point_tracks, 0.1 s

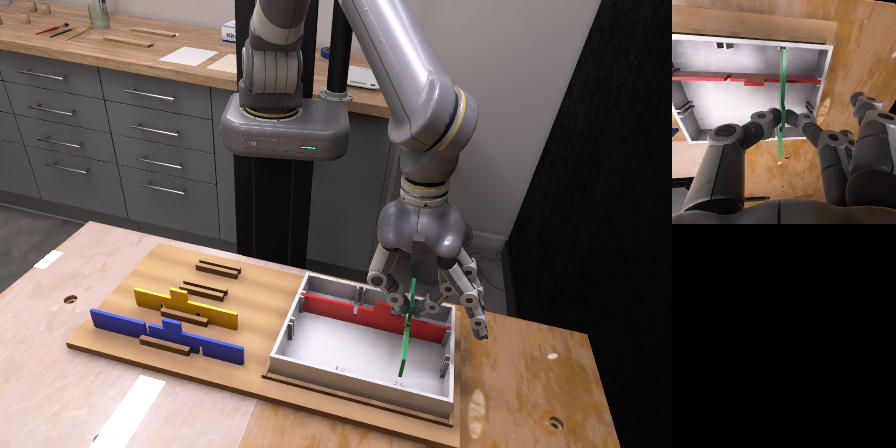R 113 117 672, 1 86 52, 98 10 -19, 0, tips 0 -14 175, 30 94 177, 0 7 177, -30 95 177. Camera 1455, 9 -81 -58
0: (419.0, 233.3, 0.610)
1: (405.1, 301.5, 0.674)
2: (418.9, 303.4, 0.670)
3: (0.000, -0.014, 0.175)
4: (0.030, 0.094, 0.177)
5: (0.000, 0.007, 0.177)
6: (-0.030, 0.095, 0.177)

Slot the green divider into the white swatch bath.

0: (422.2, 235.4, 0.609)
1: (406.5, 303.0, 0.673)
2: (420.2, 305.1, 0.670)
3: (0.000, 0.010, 0.162)
5: (0.000, -0.030, 0.152)
6: (-0.030, 0.095, 0.176)
